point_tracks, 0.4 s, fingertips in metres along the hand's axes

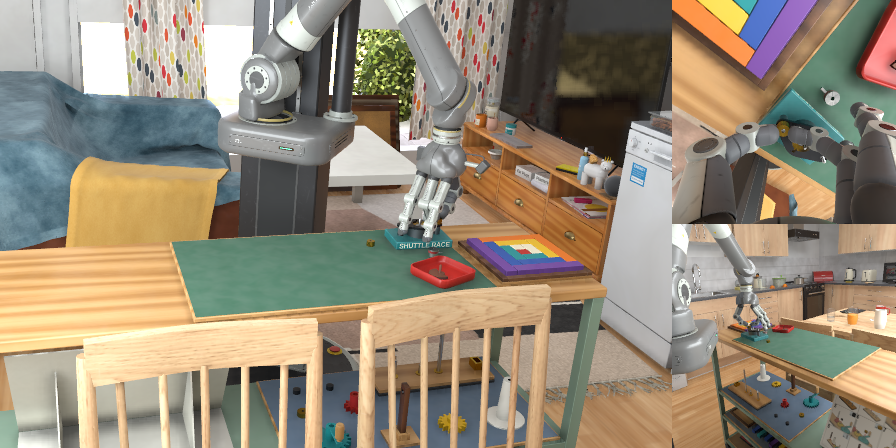R 224 -12 1767, -6 93 35, -59 25 -76, 10, tips 0 -18 158, 30 95 176, 0 15 160, -30 95 176. Base. Camera 1494, 6 -94 -35
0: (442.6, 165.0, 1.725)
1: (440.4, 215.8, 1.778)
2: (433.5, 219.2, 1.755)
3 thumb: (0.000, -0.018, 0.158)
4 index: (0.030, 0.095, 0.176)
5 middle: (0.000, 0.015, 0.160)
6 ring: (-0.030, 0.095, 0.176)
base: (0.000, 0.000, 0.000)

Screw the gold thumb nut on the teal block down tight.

0: (442.9, 165.3, 1.726)
1: (440.4, 216.2, 1.779)
2: (434.0, 219.3, 1.757)
3 thumb: (0.000, -0.019, 0.158)
5 middle: (0.000, 0.016, 0.160)
